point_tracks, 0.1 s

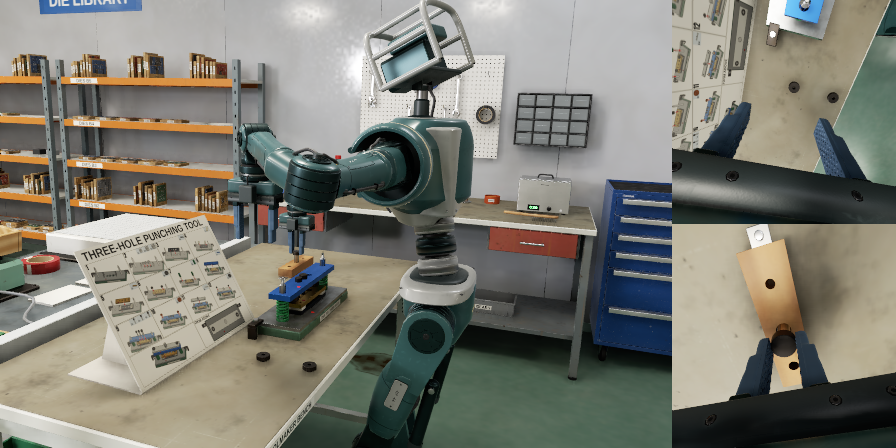R -131 87 1920, -3 98 21, 93 10 -36, 25. L -174 24 1250, -2 98 21, 94 10 -34, 68. Base. Camera 561, 2 -98 -21
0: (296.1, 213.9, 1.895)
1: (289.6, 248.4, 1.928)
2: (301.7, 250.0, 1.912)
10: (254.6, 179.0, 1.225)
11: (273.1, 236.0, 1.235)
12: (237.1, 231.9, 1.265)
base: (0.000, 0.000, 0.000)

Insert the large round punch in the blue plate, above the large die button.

0: (296.1, 213.0, 1.894)
1: (292.7, 247.9, 1.923)
2: (298.5, 248.7, 1.915)
10: (254.5, 179.0, 1.225)
11: (273.1, 236.0, 1.236)
12: (237.1, 231.9, 1.265)
